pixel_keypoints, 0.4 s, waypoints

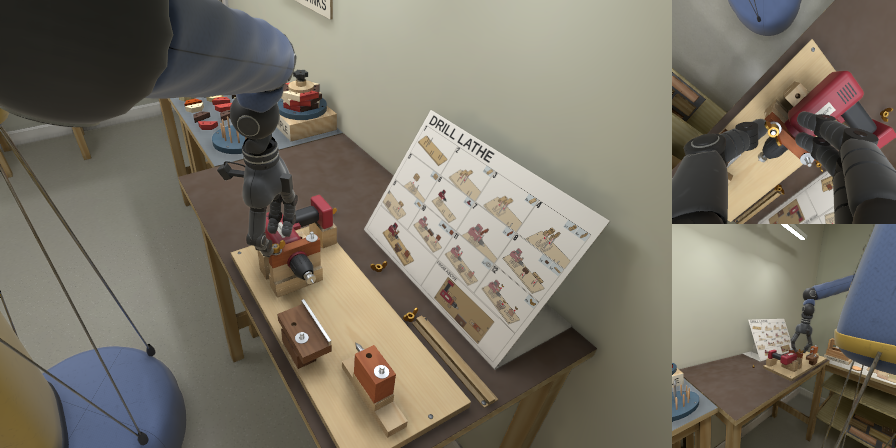R -121 22 918, 2 74 68, 31 -65 70, 37, tips 0 -32 177, 15 27 178, -15 27 178. Base. Camera 749, 0 -78 -63

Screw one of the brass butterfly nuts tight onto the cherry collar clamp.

R429441504431523511441504498t500514497i500500500m500500500
